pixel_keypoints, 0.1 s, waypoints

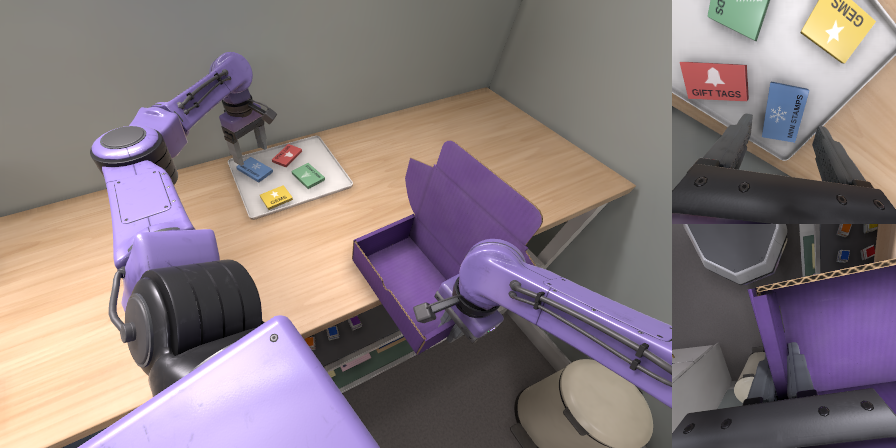R 215 198 605, 0 64 77, -47 -68 56, 13. L -230 -194 867, 0 64 77, -61 61 -51, 75. Base. Head 53 50. Camera 1476, 0 -64 -77

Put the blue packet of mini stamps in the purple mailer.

R634613501617663507609649494 L408354544405423541430398539 B500500499 E499500
